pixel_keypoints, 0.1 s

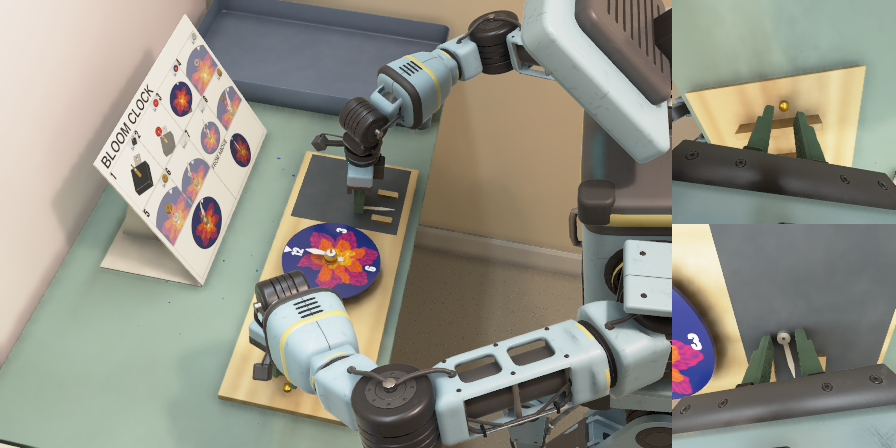R 46 -47 1656, -2 67 74, 8 -74 67, 29. L -81 248 1352, -3 67 74, -83 -43 36, 26. Base. Camera 2031, 3 -67 -74

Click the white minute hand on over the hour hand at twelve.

R525403503521479503522454503 L449661500 B500500500
